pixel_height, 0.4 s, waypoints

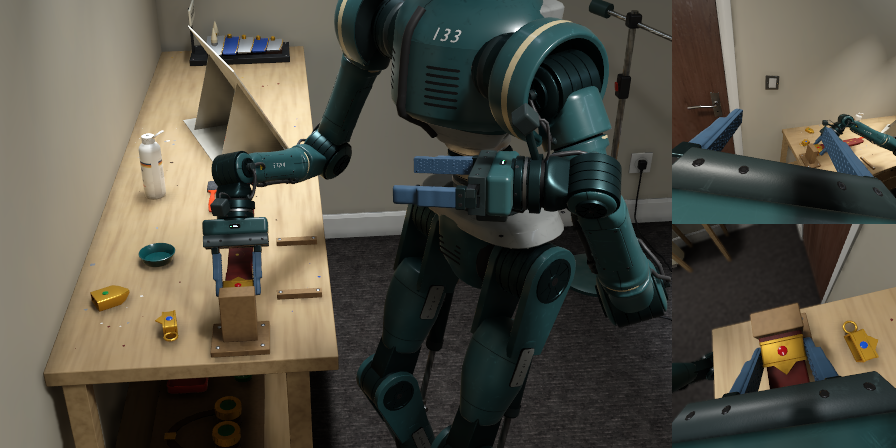R -185 805 1255, 4 82 -58, -100 0 -7, 54. L 85 454 947, -96 7 27, 28 13 95, 110. Base. Camera 890, -1 48 88, 100 2 0

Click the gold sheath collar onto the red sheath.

R237287085499500499520 L413178436 B500500499
